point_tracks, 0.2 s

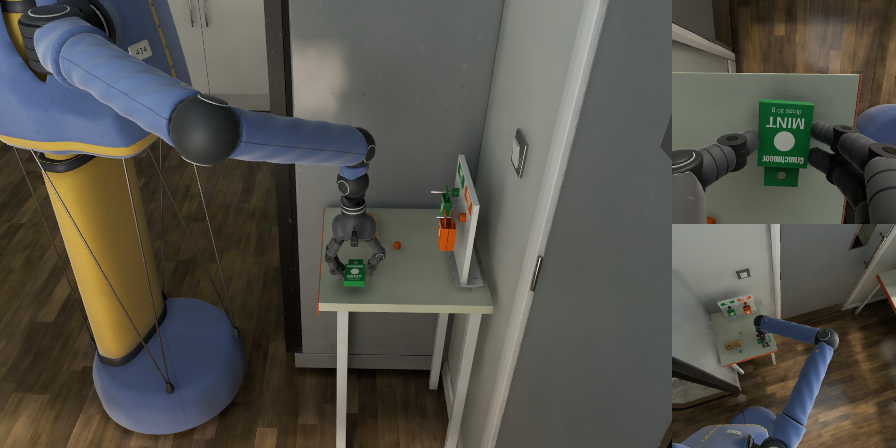R 49 116 1589, 4 82 57, -100 -1 8, 49, tips 0 -36 177, 15 35 178, -15 35 178. Base. Camera 1073, 0 -81 -58
0: (353.1, 230.0, 1.521)
1: (367.2, 267.9, 1.586)
2: (340.6, 267.5, 1.592)
3: (0.000, -0.036, 0.177)
4: (0.015, 0.035, 0.178)
5: (-0.015, 0.035, 0.178)
base: (0.000, 0.000, 0.000)

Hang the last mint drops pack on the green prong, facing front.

0: (352.0, 217.7, 1.528)
1: (371.5, 254.7, 1.585)
2: (351.5, 254.9, 1.604)
3: (0.000, -0.028, 0.175)
4: (0.015, 0.029, 0.177)
5: (-0.015, 0.029, 0.177)
